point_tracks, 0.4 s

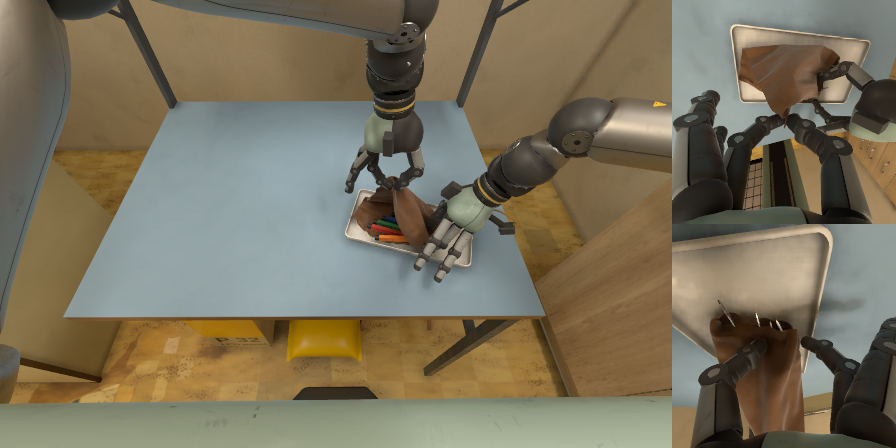R 199 21 640, -42 50 76, -29 72 -63, 39, tips 0 -29 145, 23 102 129, 0 27 147, -23 101 131. L 105 -76 563, 13 64 75, 95 14 -28, 0, tips 0 11 145, 23 -78 145, 0 -5 147, -23 -77 145. Base. Camera 575, 0 -57 -82
0: (472.7, 201.6, 0.549)
1: (430.6, 223.0, 0.658)
2: (427.9, 243.8, 0.621)
3: (0.000, -0.029, 0.145)
4: (0.023, 0.102, 0.129)
5: (0.000, 0.027, 0.147)
6: (-0.023, 0.101, 0.131)
10: (392.6, 124.3, 0.472)
11: (397.0, 182.4, 0.560)
12: (386.2, 181.3, 0.566)
13: (0.000, 0.011, 0.145)
14: (0.023, -0.078, 0.145)
15: (0.000, -0.005, 0.147)
16: (-0.023, -0.077, 0.145)
base: (0.000, 0.000, 0.000)

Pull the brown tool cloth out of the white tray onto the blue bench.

0: (468.4, 200.9, 0.550)
1: (427.1, 222.5, 0.659)
2: (424.2, 243.1, 0.622)
3: (0.000, -0.030, 0.145)
5: (0.000, 0.028, 0.147)
6: (-0.023, 0.103, 0.128)
13: (0.000, -0.015, 0.130)
14: (0.023, -0.079, 0.145)
15: (0.000, 0.032, 0.119)
